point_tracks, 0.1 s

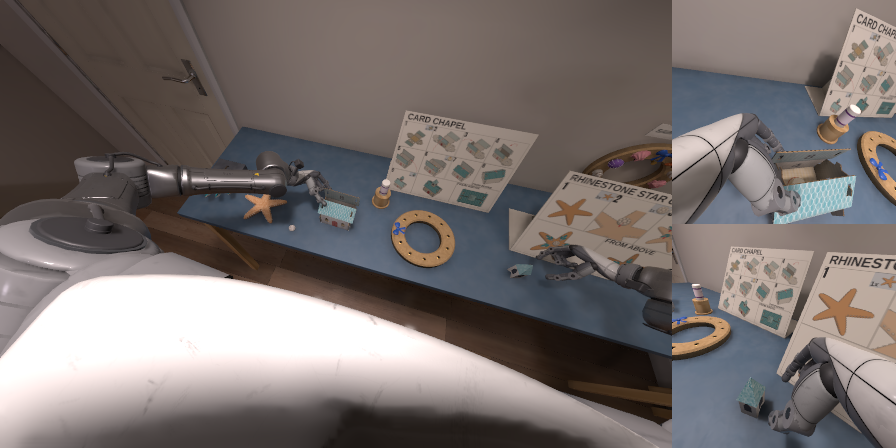R 665 134 709, -47 42 77, 0 -88 48, 29, tips 13 20 134, 16 82 136, 7 48 80, -11 43 71. L -31 -100 821, 61 70 36, -27 62 -74, 35, tips 13 -15 134, 16 -83 135, 7 -49 68, -11 -47 60. Base. Head 18 61. Camera 763, 0 -48 -88
0: (597.4, 253.2, 0.616)
1: (548.7, 273.0, 0.697)
2: (541.8, 258.0, 0.721)
3: (0.013, 0.020, 0.134)
4: (0.016, 0.082, 0.136)
5: (0.007, 0.048, 0.080)
6: (-0.011, 0.043, 0.071)
10: (304.8, 170.0, 0.778)
11: (324.2, 199.9, 0.800)
12: (328.7, 192.0, 0.841)
13: (0.013, -0.015, 0.134)
14: (0.016, -0.083, 0.135)
15: (0.007, -0.049, 0.068)
16: (-0.011, -0.047, 0.060)
base: (0.000, 0.000, 0.000)
head: (0.320, 1.065)

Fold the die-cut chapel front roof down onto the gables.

0: (597.4, 253.3, 0.616)
1: (548.8, 273.1, 0.697)
2: (541.7, 257.9, 0.721)
3: (0.013, 0.020, 0.135)
4: (0.016, 0.083, 0.136)
5: (0.007, 0.047, 0.079)
10: (303.2, 171.2, 0.763)
11: (324.1, 200.4, 0.797)
12: (329.0, 190.1, 0.834)
13: (0.013, -0.013, 0.134)
14: (0.016, -0.087, 0.135)
15: (0.007, -0.048, 0.072)
16: (-0.011, -0.045, 0.064)
head: (0.319, 1.064)
